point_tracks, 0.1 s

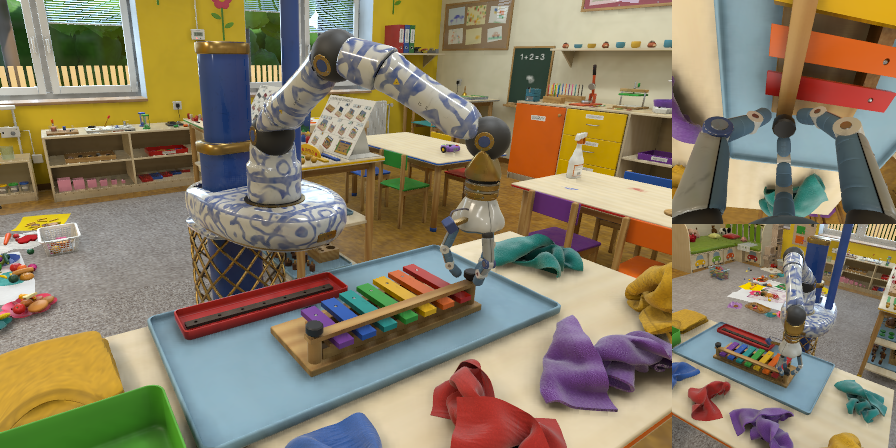R 256 90 880, -1 94 34, -21 -34 92, 34, tips 0 -25 147, 22 13 147, -22 12 147. Base. Camera 466, 1 -94 -34
0: (477.9, 210.6, 0.839)
1: (477.6, 277.2, 0.855)
2: (463.9, 264.8, 0.905)
3: (0.000, -0.025, 0.147)
4: (0.022, 0.013, 0.147)
5: (-0.022, 0.012, 0.147)
base: (0.000, 0.000, 0.000)

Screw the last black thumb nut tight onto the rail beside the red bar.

0: (477.9, 210.6, 0.839)
1: (476.2, 276.0, 0.859)
2: (465.1, 265.8, 0.900)
3: (0.000, -0.019, 0.146)
4: (0.018, 0.010, 0.147)
5: (-0.017, 0.010, 0.147)
